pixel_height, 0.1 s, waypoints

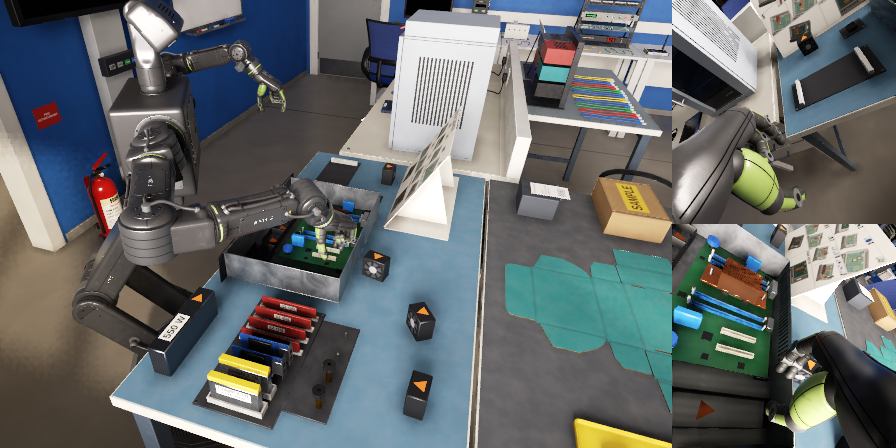R 8 639 847, 1 100 0, 61 -1 79, 36, tips 15 21 125, 23 72 125, 6 72 125, -10 40 66, -21 39 60. L -218 552 1578, 0 100 0, -100 0 5, 37, tips 15 -11 124, 15 -83 125, 6 -44 74, -10 -40 66, -21 -39 59. Base. Camera 745, 2 56 83, 100 -3 0

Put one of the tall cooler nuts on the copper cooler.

R331269107500505501499t500500500i500499500m500500500r500500500l500500500 L272108193500500500501t500500500i500500500m500500500r500500500l500500500 B500500500
